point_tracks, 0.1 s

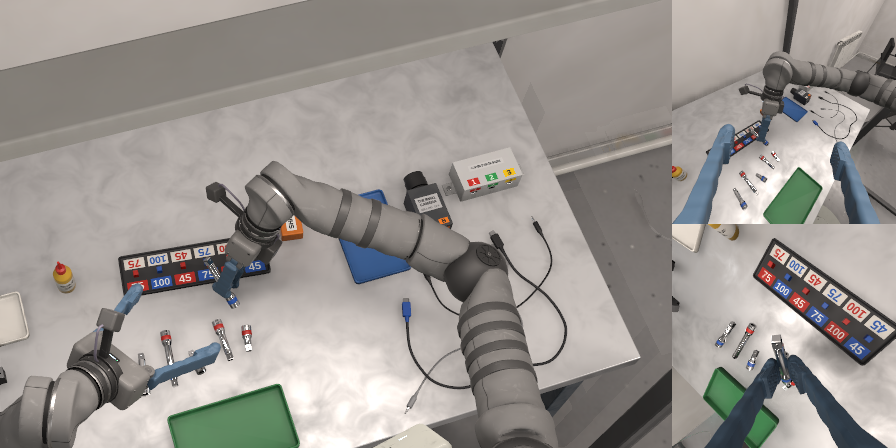R -184 100 1888, -38 59 71, 44 -57 70, 11. L -226 139 1545, 47 -35 81, 80 56 -22, 124. Camera 2703, 7 -44 -89
0: (248.7, 241.4, 1.802)
1: (221.2, 288.1, 1.877)
2: (230.3, 277.2, 1.898)
10: (116.7, 362.8, 1.447)
11: (211.4, 354.2, 1.529)
12: (131.3, 293.4, 1.560)

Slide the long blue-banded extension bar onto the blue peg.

0: (243.0, 237.3, 1.809)
1: (209.3, 278.6, 1.884)
2: (213.6, 270.3, 1.898)
10: (116.7, 362.8, 1.447)
11: (211.5, 354.2, 1.529)
12: (131.4, 293.4, 1.560)
